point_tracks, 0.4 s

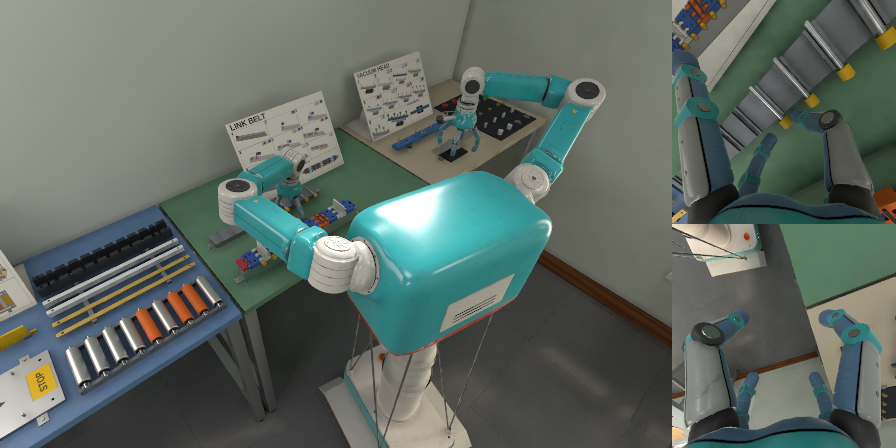R 403 -265 1290, 0 71 70, 44 -63 64, 96, tips 0 -55 123, 55 0 123, 0 54 123, -55 0 123. L -170 -70 1361, -16 59 79, 76 -45 48, 28, tips 0 20 123, 96 0 109, 0 -21 123, -96 0 109. Base. Camera 951, 2 -72 -70
0: (464.6, 110.2, 1.206)
1: (451.7, 152.2, 1.253)
2: (460.2, 134.9, 1.328)
3: (0.000, -0.055, 0.123)
4: (0.055, 0.000, 0.123)
5: (0.000, 0.054, 0.123)
6: (-0.055, 0.000, 0.123)
10: (288.6, 180.0, 1.266)
11: (292.0, 200.3, 1.373)
12: (280.9, 206.0, 1.350)
13: (0.000, 0.020, 0.123)
14: (0.096, 0.000, 0.109)
15: (0.000, -0.021, 0.123)
16: (-0.096, 0.000, 0.109)
base: (0.000, 0.000, 0.000)

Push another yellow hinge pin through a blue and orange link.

0: (464.6, 110.2, 1.207)
1: (451.7, 152.2, 1.253)
2: (460.2, 134.9, 1.328)
10: (288.9, 183.8, 1.273)
11: (292.2, 203.7, 1.380)
12: (281.3, 209.4, 1.357)
14: (0.097, 0.000, 0.109)
16: (-0.095, 0.000, 0.109)
